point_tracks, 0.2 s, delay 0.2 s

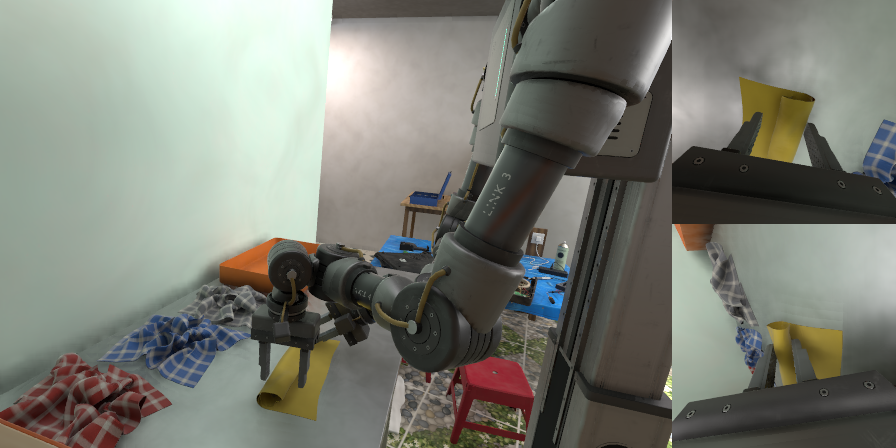R -54 251 828, -84 46 27, 50 87 7, 23. L -94 271 646, -8 97 22, -98 -12 17, 59. Base. Camera 452, 8 -97 -21
0: (356.4, 311.6, 0.795)
1: (306.8, 324.3, 0.826)
2: (316.2, 340.0, 0.829)
10: (285.8, 312.7, 0.620)
11: (261.9, 370.1, 0.653)
12: (303.8, 378.4, 0.639)
base: (0.000, 0.000, 0.000)

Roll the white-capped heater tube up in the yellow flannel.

0: (356.4, 311.6, 0.795)
1: (307.1, 324.7, 0.826)
2: (315.9, 339.7, 0.829)
10: (285.7, 319.8, 0.623)
11: (261.8, 376.5, 0.656)
12: (303.5, 385.1, 0.642)
